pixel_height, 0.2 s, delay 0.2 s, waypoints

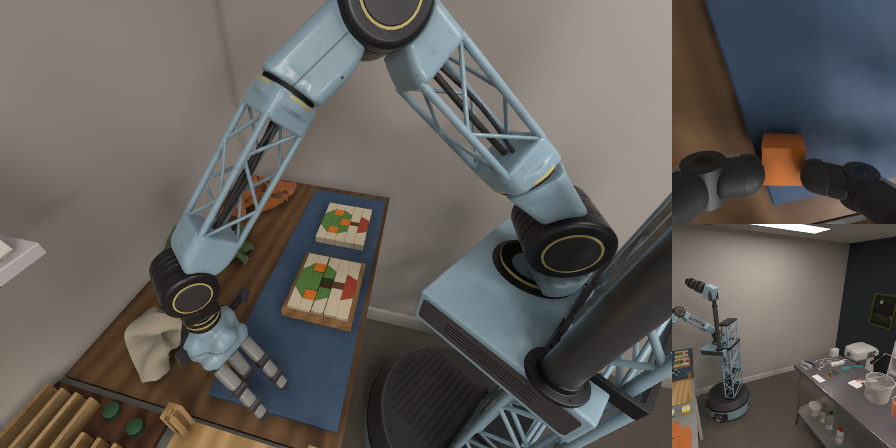R -206 650 290, 3 100 -2, 85 -4 -52, 22, tips 0 -24 158, 30 125 157, 0 21 161, -30 124 157. Camera 687, 2 65 76, 100 -3 0

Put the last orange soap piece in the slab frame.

R226358063500500500485t500502498i500487510m500496499r500487510
